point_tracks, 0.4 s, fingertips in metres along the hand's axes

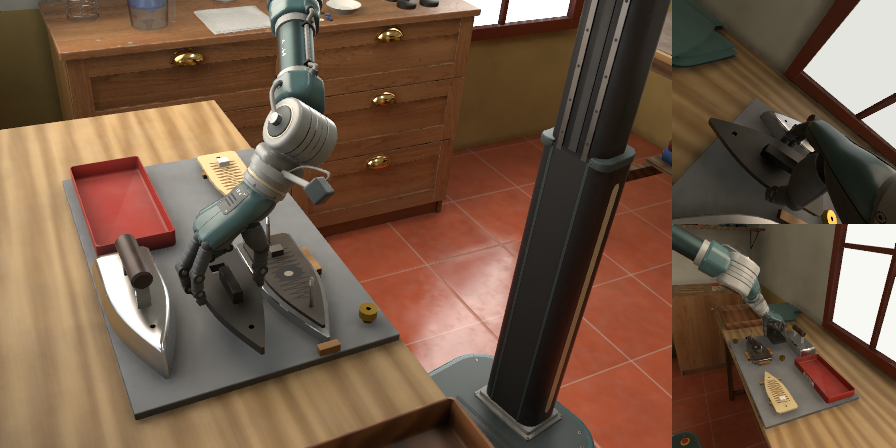R -140 80 935, -4 85 53, -90 20 -39, 65, tips 15 9 125, 24 88 126, 6 89 125, -10 43 56, -22 42 51. Base. Camera 669, 5 -83 -55
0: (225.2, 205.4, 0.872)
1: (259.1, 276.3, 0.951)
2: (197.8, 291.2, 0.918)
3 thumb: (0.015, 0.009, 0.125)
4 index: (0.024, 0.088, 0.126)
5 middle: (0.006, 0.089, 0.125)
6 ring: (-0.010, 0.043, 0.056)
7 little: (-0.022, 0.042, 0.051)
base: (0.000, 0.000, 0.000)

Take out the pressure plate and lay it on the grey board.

0: (227.3, 233.5, 0.896)
1: (254.8, 301.8, 0.973)
2: (205.4, 314.4, 0.946)
3 thumb: (0.019, 0.061, 0.108)
4 index: (0.022, 0.060, 0.122)
5 middle: (0.005, 0.062, 0.118)
7 little: (-0.021, 0.042, 0.051)
base: (0.000, 0.000, -0.001)
